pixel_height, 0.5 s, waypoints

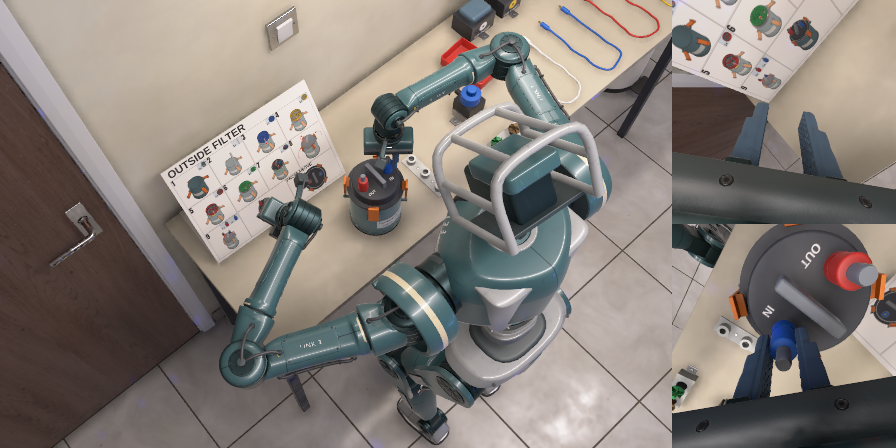R 55 1443 861, 0 100 -1, -100 0 1, 22. L -203 1392 686, -39 84 38, 80 51 -31, 30. Base. Camera 1655, -4 90 44, 100 5 0

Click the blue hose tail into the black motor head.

R390153253501503501513 L274221263 B500500500
